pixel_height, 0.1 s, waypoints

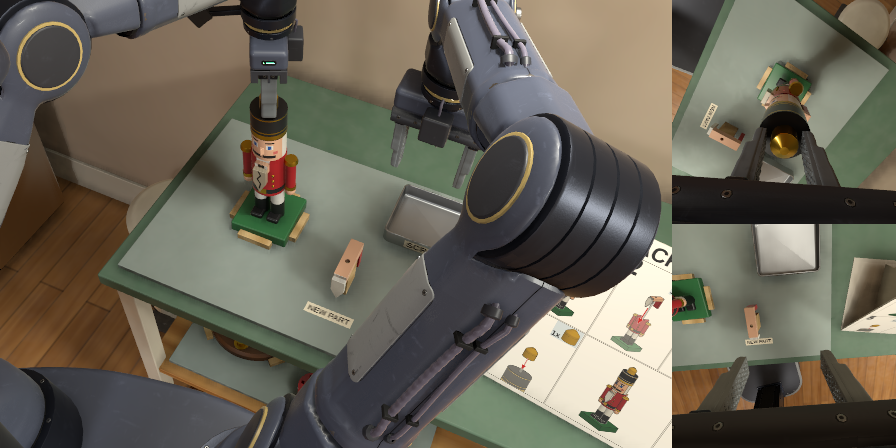R 162 582 555, 0 100 0, 92 0 -38, 72. L -49 612 699, 0 100 0, -7 0 100, 34. Base. Camera 898, 6 79 61, 100 -8 0

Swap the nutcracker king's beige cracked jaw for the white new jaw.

R428165316500499500500 L268098285500583500500 B500499500
